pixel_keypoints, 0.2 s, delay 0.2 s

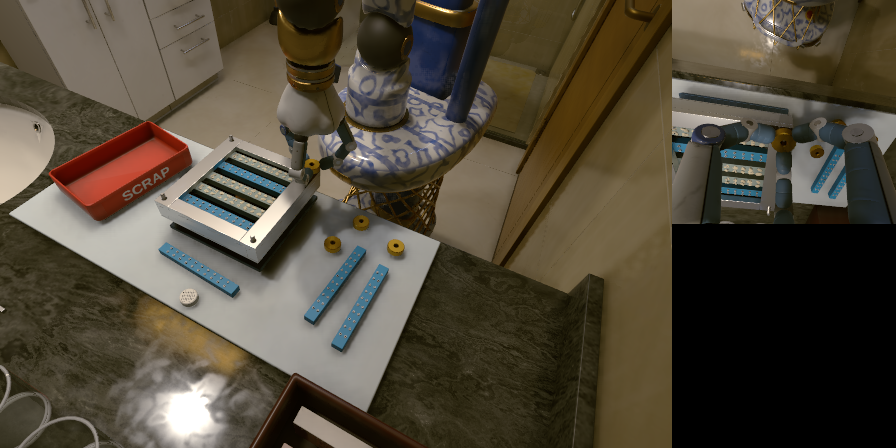R -38 -86 589, -4 64 77, 67 59 -46, 22, tips 0 -19 132, 16 9 132, -16 9 132. Camera 481, 4 -64 -77

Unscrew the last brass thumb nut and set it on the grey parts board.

R474315501467418482484417519t500503499i496498498m505499497
